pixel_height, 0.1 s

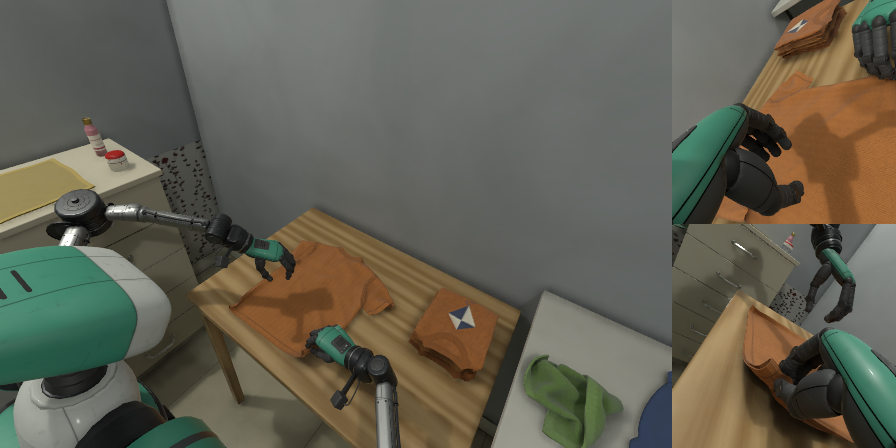R -36 779 439, -41 86 30, -58 -50 64, 0, tips 17 50 120, 21 60 126, 4 54 124, -13 51 122, -28 53 109. L -148 700 624, 18 98 0, -98 18 -9, 37, tips 15 -21 124, 21 -73 125, 4 -73 125, -12 -73 122, -28 -75 109. Base. Camera 812, 2 63 78, 100 -3 0

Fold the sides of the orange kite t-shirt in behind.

R311351033500500500500t502523487i499477490m500494496r500501500l500501500 L278275111500500500499t500500500i500501500m500501500r500501500l500500500 B506496499
